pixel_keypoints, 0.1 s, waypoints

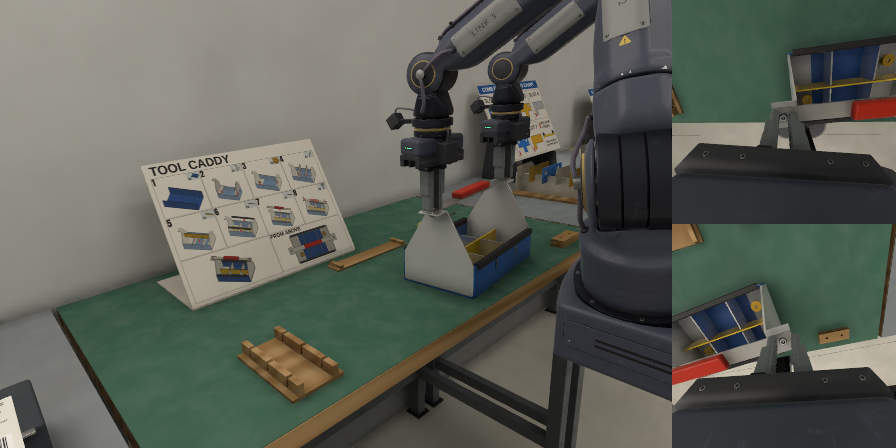R 378 -115 1036, 7 95 30, 84 -21 49, 18. L 175 -38 833, 6 95 30, 82 -22 53, 12. Base. Camera 1253, -6 -95 -30

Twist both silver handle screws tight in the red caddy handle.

R668342499663423504668421495 L595368500599466496590469504 B499500499
